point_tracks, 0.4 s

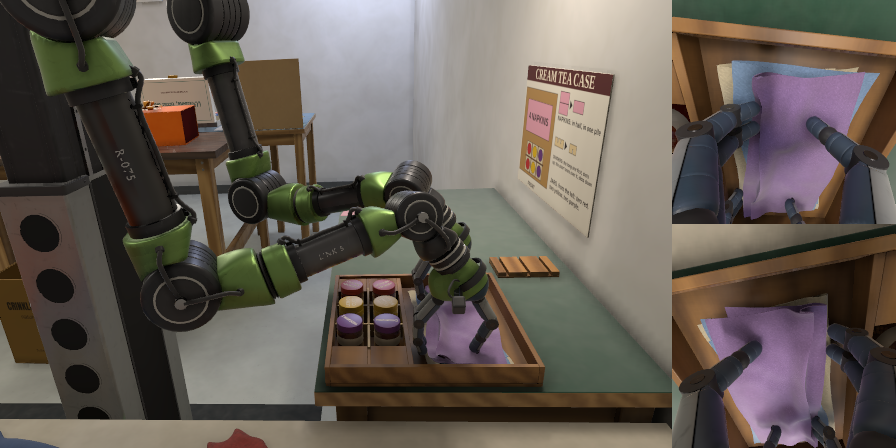R 195 196 761, 5 94 35, -99 0 14, 67, tips 0 -32 145, 12 52 147, -12 52 147. L 211 141 903, 5 94 35, 100 -3 -7, 48, tips 0 32 145, 12 -33 147, -12 -33 147. Base. Camera 487, -5 -93 -35
0: (457.0, 276.8, 0.719)
1: (481.3, 343.3, 0.755)
2: (426.9, 341.3, 0.767)
3: (0.000, -0.032, 0.145)
4: (0.012, 0.052, 0.147)
5: (-0.012, 0.052, 0.147)
10: (445.4, 238.2, 0.861)
11: (460.9, 294.7, 0.901)
12: (425.5, 295.2, 0.905)
13: (0.000, 0.032, 0.145)
14: (0.012, -0.033, 0.147)
15: (-0.012, -0.033, 0.147)
base: (0.000, 0.000, 0.000)

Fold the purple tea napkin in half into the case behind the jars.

0: (457.2, 277.8, 0.720)
1: (481.3, 344.3, 0.755)
2: (426.4, 342.1, 0.767)
4: (0.012, 0.053, 0.147)
5: (-0.012, 0.053, 0.147)
10: (445.6, 238.7, 0.861)
11: (465.4, 295.2, 0.901)
12: (421.1, 295.7, 0.906)
13: (0.000, 0.034, 0.146)
14: (0.012, -0.049, 0.147)
15: (-0.012, -0.050, 0.147)
